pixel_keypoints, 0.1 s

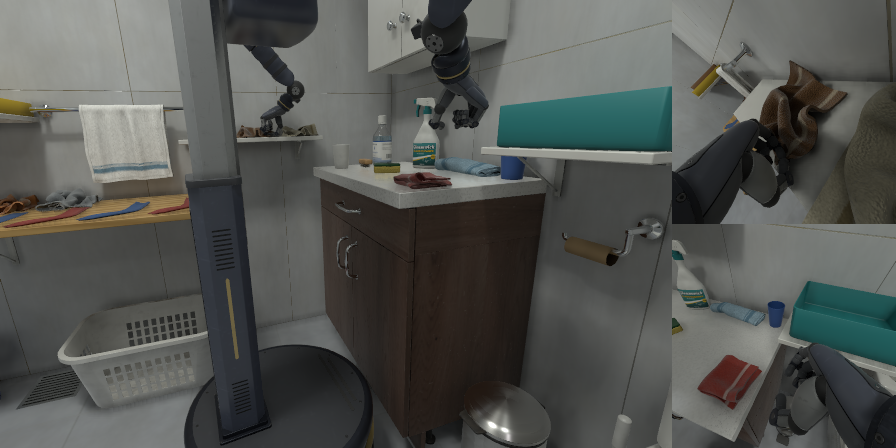R 244 -203 721, -14 72 68, 94 -11 31, 16, tips 17 25 107, 17 68 108, 7 44 74, -10 40 66, -22 39 59. L -280 -370 1417, -8 96 27, 99 11 -10, 0, tips 18 -41 105, 19 -54 106, 7 -45 63, -10 -43 56, -22 -42 51. Base. Camera 1000, -3 -97 -26

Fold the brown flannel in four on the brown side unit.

R633276500602360499618359502t500500499i500500500m500500499r500501500l500500500 L434322499436366498432366499t500492496i501507497m500500501r499501500l500500500 B500500500
